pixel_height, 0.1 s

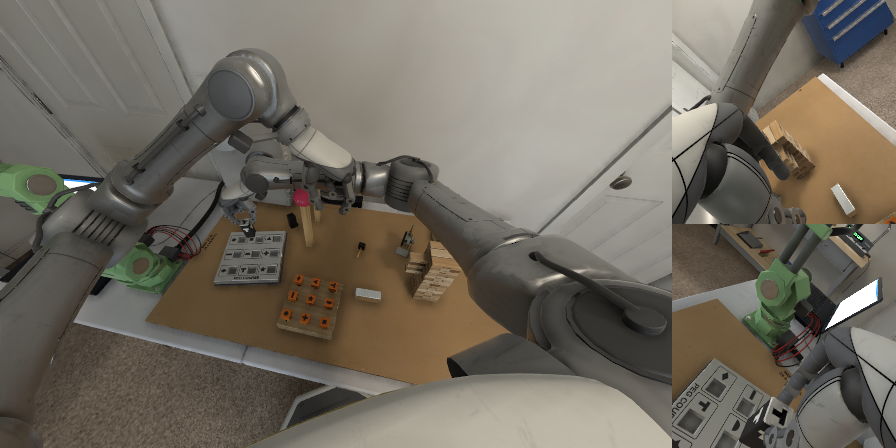R -276 499 457, 0 100 0, -100 0 -4, 11, tips 15 31 134, 17 69 135, 7 49 68, -11 47 60. L -10 308 321, 0 100 0, -98 0 22, 18, tips 15 -27 134, 16 -75 135, 7 -47 80, -11 -43 71. Base. Head -18 48. Camera 698, 0 75 67, 100 0 0

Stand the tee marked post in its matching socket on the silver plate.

R241241152500501501489t501518494i503483494m500500500r500500500 L330206390500500500499t500500500i500500500m500500500r500500500 B500500500
